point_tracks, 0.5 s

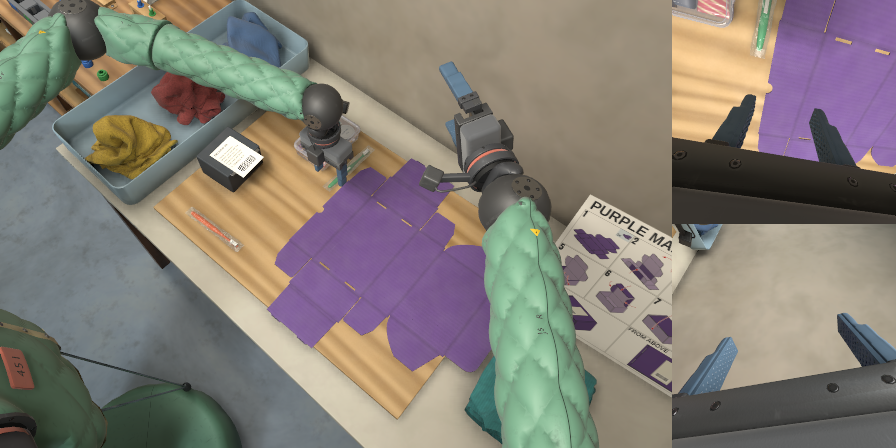R 174 -185 758, -26 -80 55, -26 -49 -83, 110. L -13 -117 1150, 8 52 85, 76 52 -39, 60. Base. Camera 1108, -1 -48 -88
0: (484.1, 157.8, 0.692)
1: (453.3, 128.0, 0.812)
2: (447.6, 67.6, 0.704)
10: (324.1, 136.7, 1.049)
11: (342.8, 180.4, 1.135)
12: (316.4, 163.6, 1.166)
base: (0.000, 0.000, 0.000)

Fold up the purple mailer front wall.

0: (486.8, 166.2, 0.744)
1: (453.3, 143.7, 0.868)
2: (488.0, 80.9, 0.771)
10: (324.2, 136.5, 1.049)
11: (342.9, 180.2, 1.135)
12: (316.4, 163.5, 1.166)
